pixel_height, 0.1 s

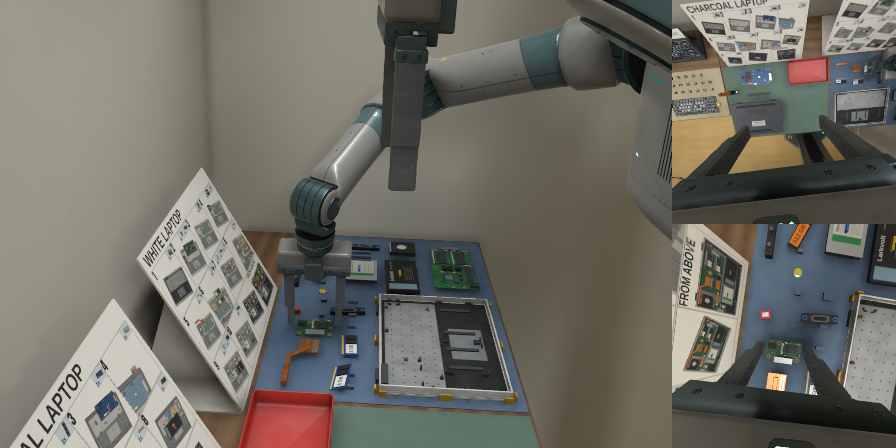R -18 706 1222, 1 98 21, 100 0 -4, 77. L 68 223 714, 0 100 0, 0 0 100, 128. Base. Camera 736, 1 39 92, 100 -3 0

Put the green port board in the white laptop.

R314320019500500500500 L396154513 B500500500
